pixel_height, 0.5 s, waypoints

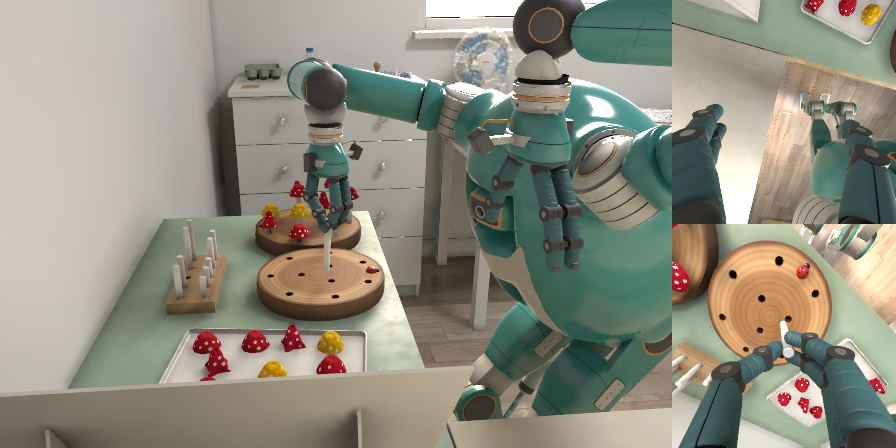R -23 378 962, -1 100 0, 71 1 -71, 0, tips 0 -9 145, 12 9 147, -12 8 147. L 221 265 631, 0 100 0, -27 0 96, 126, tips 0 75 145, 12 -74 147, -12 -74 147. Base. Camera 528, -1 37 93, 100 1 0

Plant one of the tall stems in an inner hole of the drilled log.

R327224144498500498499t500504498i500496499m500498499 L524231263 B500500500
